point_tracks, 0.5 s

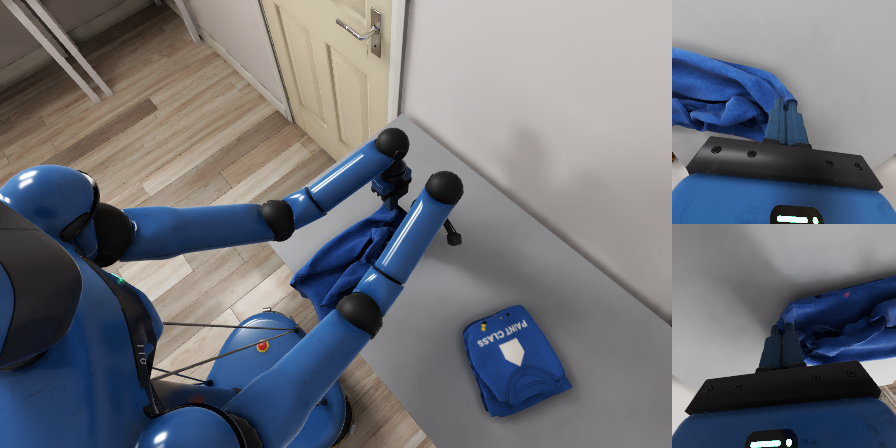R 220 15 1001, -3 40 92, -78 56 -27, 6. L 150 -56 1044, 10 54 83, 78 -56 27, 5. Base. Camera 985, -9 -43 -90
0: (430.7, 209.1, 0.891)
1: (422.4, 226.0, 1.005)
2: (415.3, 231.6, 0.998)
10: (390.7, 173.7, 0.945)
11: (393.3, 199.8, 1.048)
12: (386.6, 204.8, 1.041)
base: (0.000, 0.000, 0.000)

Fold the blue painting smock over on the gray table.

0: (422.7, 214.5, 0.882)
1: (419.1, 227.7, 0.997)
2: (411.4, 234.0, 0.993)
10: (382.9, 178.0, 0.934)
11: (389.6, 201.1, 1.039)
12: (384.1, 205.6, 1.036)
